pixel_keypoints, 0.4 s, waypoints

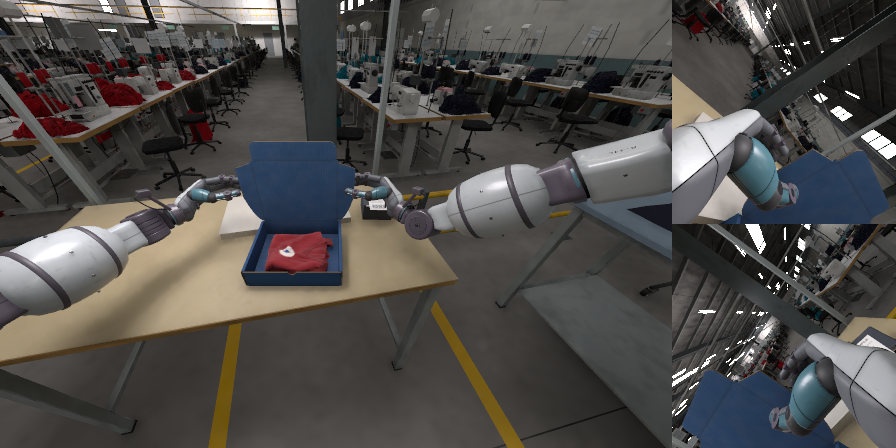R 54 -124 725, -97 -15 18, 24 -63 74, 50, tips 21 23 153, 30 93 154, 6 93 155. L -325 -116 719, 96 -17 21, 27 60 -75, 50, tips 21 -23 153, 30 -93 154, 6 -93 154. Base. Camera 575, 0 -77 -63

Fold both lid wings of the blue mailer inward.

R553448498514450499518434499t500500500i500500500m500500500 L364451504404450509405436499t500500500 B500500500
